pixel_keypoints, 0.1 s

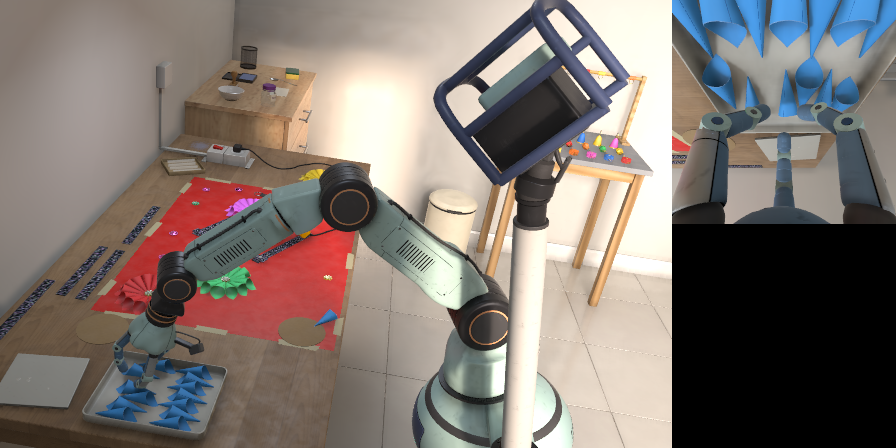R -401 297 1337, -43 79 44, -54 17 -82, 36, tips 0 -26 147, 22 13 146, -22 13 147. Base. Camera 1722, 13 -88 -45

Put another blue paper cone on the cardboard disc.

R312634524309691525285705523t500499500i501501500m499501500 B500500500
